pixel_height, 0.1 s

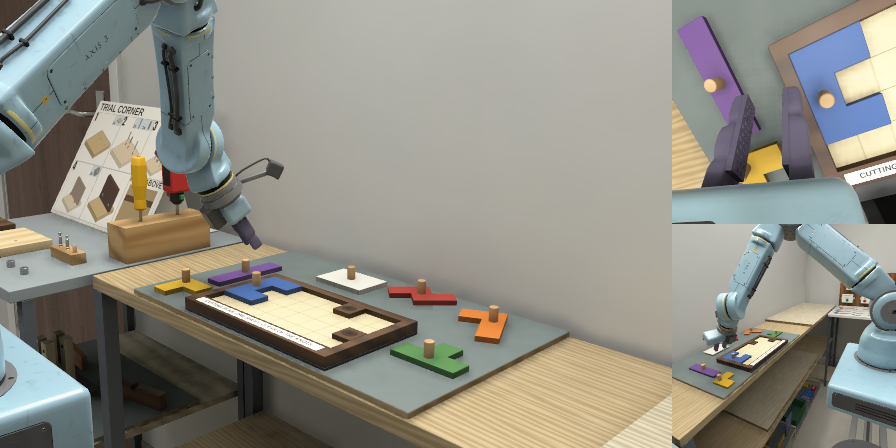R -133 317 1195, 45 85 28, 52 0 -86, 23. Base. Camera 413, 0 23 97, 100 -1 0

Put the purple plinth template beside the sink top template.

R248237089499508502500 B500500500
